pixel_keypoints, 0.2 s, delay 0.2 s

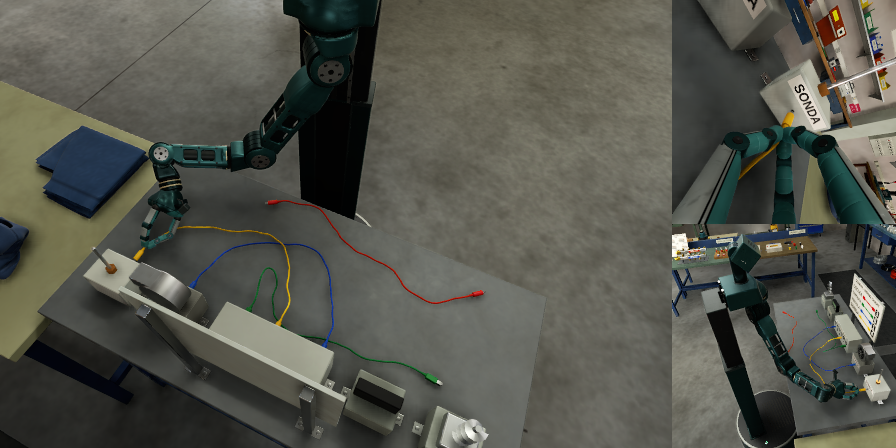R -513 50 1116, -40 90 -18, -84 -44 -32, 0, tips 0 -8 152, 4 2 152, -7 4 152. Base. Camera 1032, 5 -55 -83

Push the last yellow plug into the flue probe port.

R331471498315533499305526497t500515492i482490487m519489487 B500500500
